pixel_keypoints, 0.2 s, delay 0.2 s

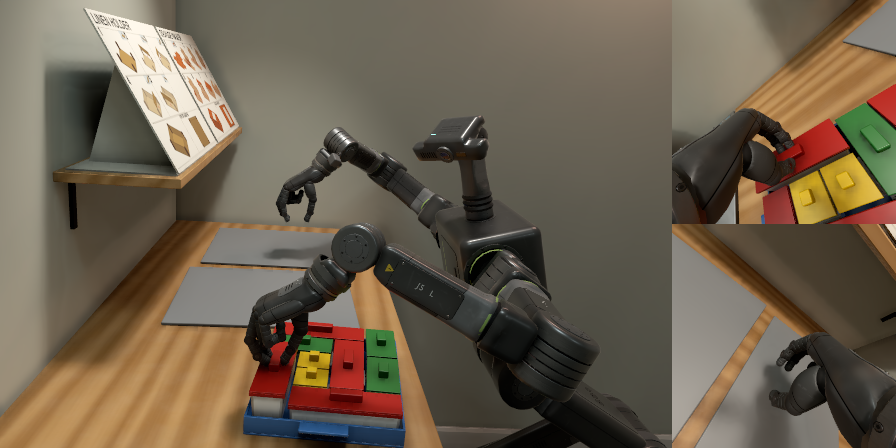R -103 -20 1560, -7 96 26, -100 -6 -5, 36, tips 15 21 125, 24 72 126, 6 72 125, -10 41 66, -21 40 59. L -93 203 908, -12 96 27, 99 12 1, 11, tips 15 -33 124, 24 -59 126, 6 -59 125, -10 -43 55, -22 -42 50. Base. Camera 1365, 7 -97 -25

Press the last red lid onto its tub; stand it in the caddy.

R463421500471488500450486500t501500500i500500500m500499500r500500500l500500500 L446601505445710504432707504t502480493i497510496m500509496r500501500l501501500 B500500500
